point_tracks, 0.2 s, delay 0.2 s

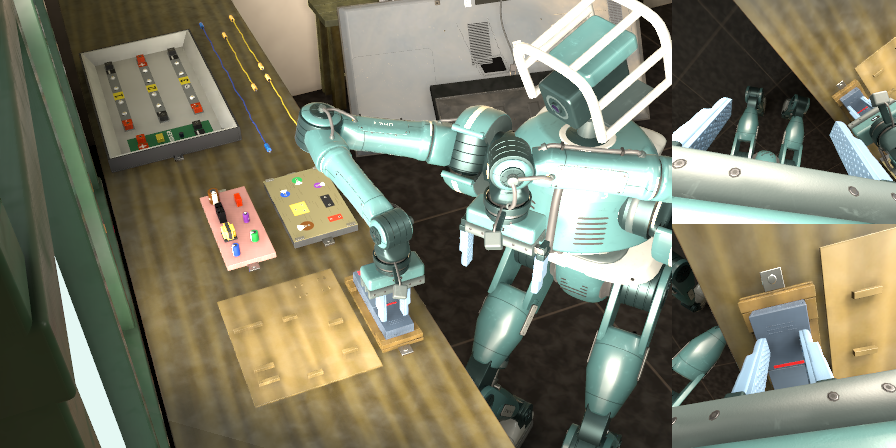R 111 168 1647, 6 77 64, -94 26 -23, 34. L 261 73 1348, 6 76 64, -82 -33 47, 110. Base. Camera 1241, -6 -76 -64
0: (391.2, 264.3, 1.570)
1: (405.2, 305.9, 1.653)
2: (379.4, 314.0, 1.641)
10: (505.4, 210.4, 1.271)
11: (463.6, 254.9, 1.379)
12: (538.7, 284.0, 1.318)
base: (0.000, 0.000, 0.000)

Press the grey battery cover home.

0: (391.0, 263.6, 1.568)
1: (412.9, 302.6, 1.655)
2: (371.3, 315.6, 1.636)
10: (504.2, 210.9, 1.270)
11: (462.6, 255.3, 1.378)
12: (537.7, 284.4, 1.317)
